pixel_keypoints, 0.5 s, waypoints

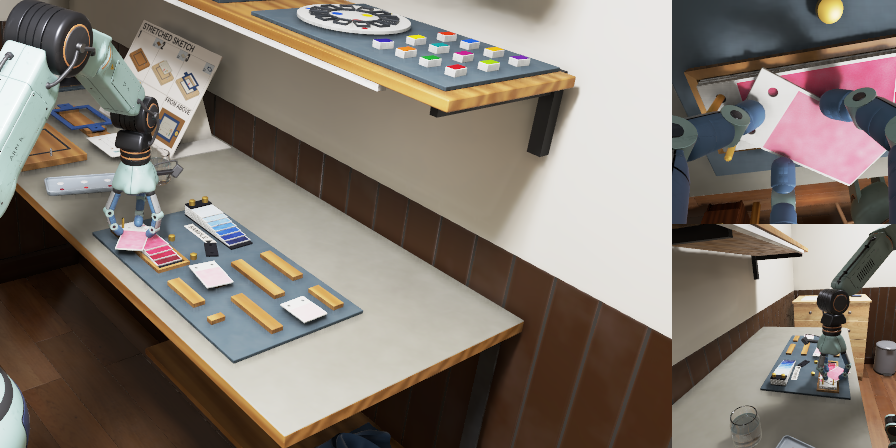R -421 4 1680, -10 89 45, 2 45 -89, 45, tips 0 -23 147, 31 16 148, -30 17 148. Base. Camera 833, 10 -89 -44

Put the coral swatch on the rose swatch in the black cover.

R301420499304491495300506502t500500498i488498496m511497496 B500500500
